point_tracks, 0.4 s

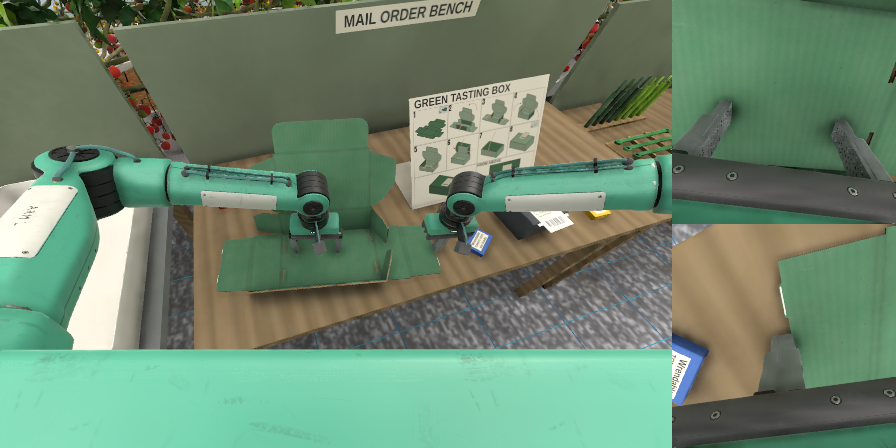R 270 58 724, 1 57 82, -100 8 -4, 0. L -50 63 718, 0 60 80, -100 1 -1, 98. Base. Head 0 55. Camera 640, 0 -57 -82
0: (451.6, 218.4, 0.626)
1: (440.0, 244.6, 0.725)
2: (432.6, 245.2, 0.724)
10: (313.3, 219.0, 0.622)
11: (293.8, 247.2, 0.717)
12: (338.7, 246.6, 0.718)
base: (0.000, 0.000, 0.000)
head: (0.000, 0.960)

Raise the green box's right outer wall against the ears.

0: (450.5, 211.5, 0.606)
1: (438.3, 239.4, 0.705)
2: (430.7, 239.9, 0.704)
10: (313.3, 221.0, 0.628)
11: (293.8, 249.0, 0.723)
12: (338.7, 248.6, 0.724)
base: (0.000, 0.000, 0.001)
